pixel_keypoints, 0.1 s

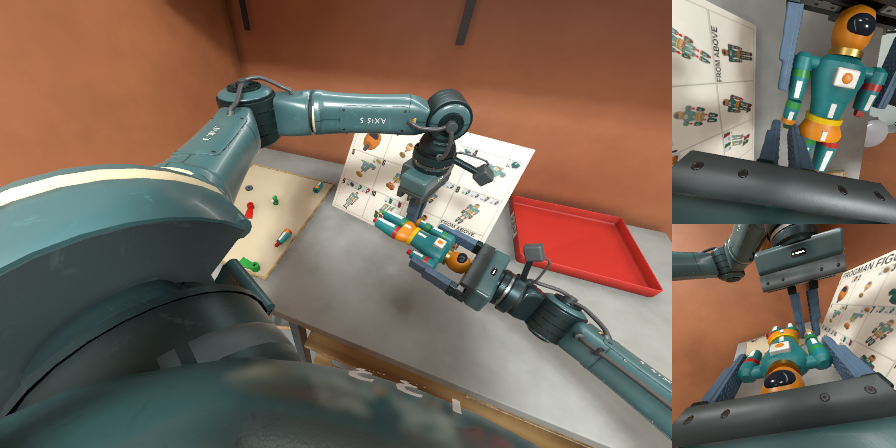R 180 42 491, -75 -50 43, 66 -52 54, 102. L 162 -16 539, -2 71 71, -69 50 -52, 12. Base. Head 47 44. Camera 526, 0 -72 -69

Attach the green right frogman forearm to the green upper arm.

R657588499579558505606508494 L593409491 B500500500
